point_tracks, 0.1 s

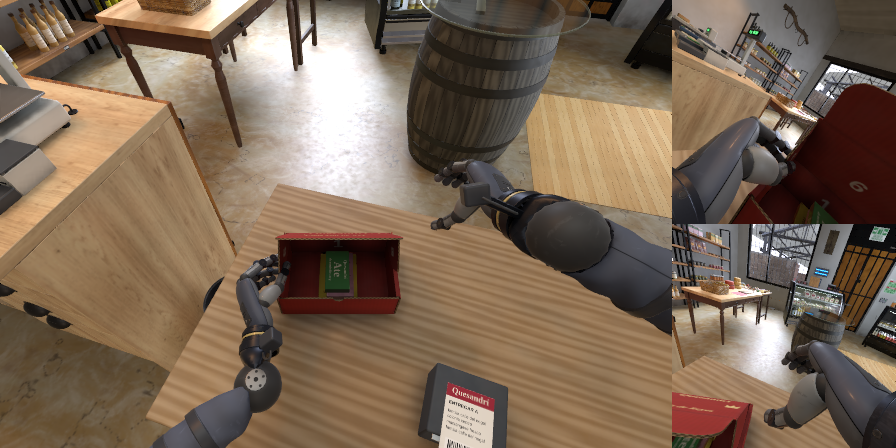R 175 -39 551, -39 24 89, 22 -91 35, 72, tips 15 3 124, 21 90 126, 4 90 125, -13 91 121, -27 91 109. L -109 80 652, 47 -53 70, 82 56 -13, 3, tips 16 -38 125, 23 -58 127, 4 -53 126, -13 -47 121, -28 -49 109. Base. Head 0 52. Camera 1479, 0 -61 -79
0: (499.5, 172.0, 0.444)
1: (436.6, 224.5, 0.535)
2: (442.8, 175.7, 0.567)
3: (0.015, 0.003, 0.124)
4: (0.021, 0.090, 0.126)
5: (0.004, 0.090, 0.125)
6: (-0.013, 0.091, 0.121)
7: (-0.027, 0.091, 0.109)
10: (238.6, 306.5, 0.568)
11: (284.4, 266.9, 0.651)
12: (275.1, 260.2, 0.653)
13: (0.016, -0.038, 0.125)
14: (0.023, -0.058, 0.127)
15: (0.004, -0.053, 0.126)
16: (-0.013, -0.047, 0.121)
17: (-0.028, -0.049, 0.109)
base: (0.000, 0.000, 0.000)
head: (-0.001, 0.909)

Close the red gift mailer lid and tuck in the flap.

0: (472.4, 159.1, 0.439)
1: (423.7, 219.7, 0.531)
2: (424.4, 170.1, 0.563)
4: (0.021, 0.091, 0.125)
6: (-0.013, 0.090, 0.122)
7: (-0.028, 0.092, 0.109)
10: (238.9, 306.4, 0.570)
11: (284.6, 267.3, 0.653)
12: (276.5, 261.3, 0.656)
13: (0.014, -0.051, 0.121)
14: (0.021, -0.043, 0.121)
15: (0.004, -0.047, 0.123)
head: (0.002, 0.908)
